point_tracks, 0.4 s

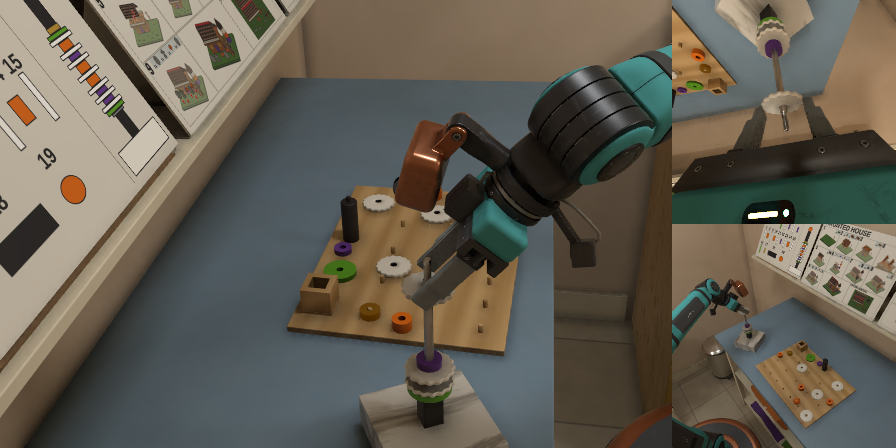R 95 55 864, -58 64 51, -17 52 -84, 53. Camera 1564, -7 -85 -52
0: (508.6, 200.8, 0.802)
1: (430.7, 257.4, 0.894)
2: (425.3, 298.7, 0.834)

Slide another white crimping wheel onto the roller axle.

0: (537.8, 252.6, 0.828)
1: (434.9, 279.4, 0.908)
2: (430.0, 320.0, 0.849)
